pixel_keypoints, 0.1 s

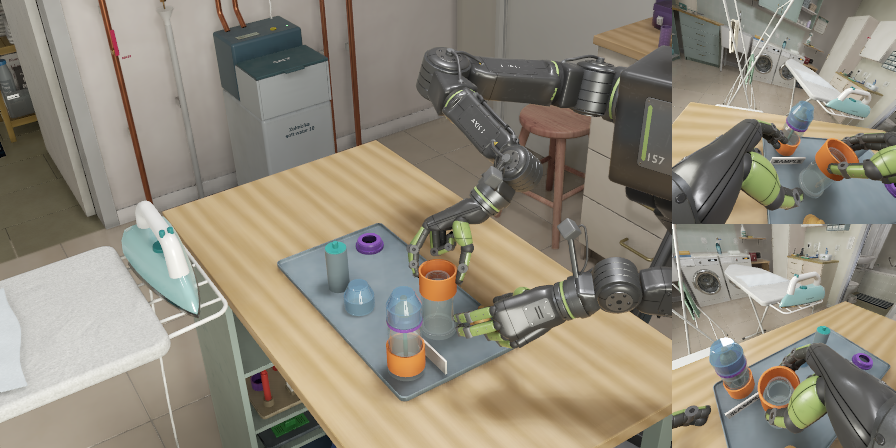R 174 84 1376, -15 99 2, -91 -15 38, 56, tips 15 10 124, 24 81 125, 7 81 125, -10 43 56, -22 42 51. L 234 142 1301, -44 14 89, 81 -37 46, 69, tips 15 -5 124, 23 -89 126, 6 -89 125, -9 -40 66, -22 -39 59. Base. Camera 1774, -8 -84 -54

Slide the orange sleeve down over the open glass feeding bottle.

R611471502618579504583570499t504544488i498476496m499478494r500499500l500500500 L691624500661613499624645501t500501500r500500500l500499500 B500500500
